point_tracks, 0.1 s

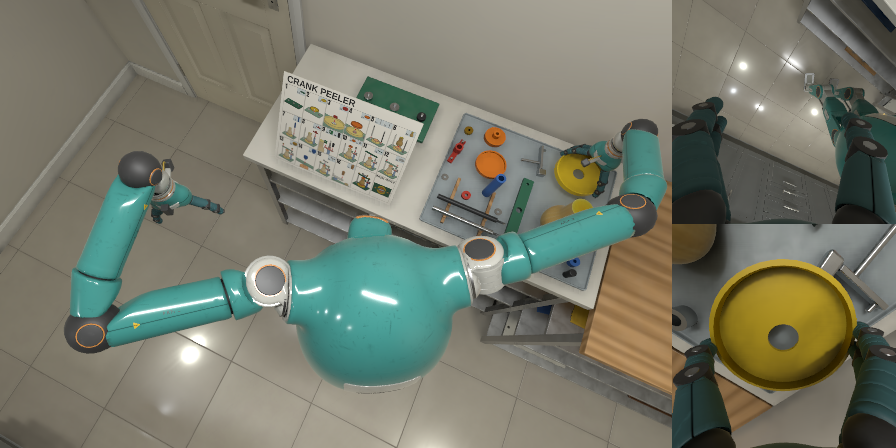R 773 -163 1164, 0 29 96, -40 -88 27, 126, tips 0 -82 141, 12 79 144, -12 79 143. L -361 -27 903, 0 30 95, 100 -9 3, 126, tips 0 75 145, 12 -74 147, -12 -74 147. Base. Camera 1131, 0 -30 -95
0: (606.8, 153.4, 1.049)
1: (593.4, 191.1, 1.144)
2: (566.9, 152.2, 1.183)
3: (0.000, -0.082, 0.141)
4: (0.012, 0.079, 0.144)
5: (-0.012, 0.079, 0.143)
10: (166.4, 193.3, 0.788)
11: (217.6, 209.3, 0.905)
12: (157.5, 214.4, 0.901)
13: (0.000, 0.075, 0.145)
14: (0.012, -0.074, 0.147)
15: (-0.012, -0.074, 0.147)
base: (0.000, 0.000, 0.000)

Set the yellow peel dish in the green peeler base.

0: (606.5, 153.1, 1.048)
1: (593.2, 190.9, 1.143)
2: (566.6, 151.9, 1.182)
3: (0.000, -0.066, 0.147)
4: (0.012, 0.066, 0.149)
5: (-0.012, 0.066, 0.148)
10: (165.9, 193.1, 0.789)
11: (217.2, 209.1, 0.906)
12: (157.2, 214.3, 0.901)
base: (0.015, 0.025, -0.002)
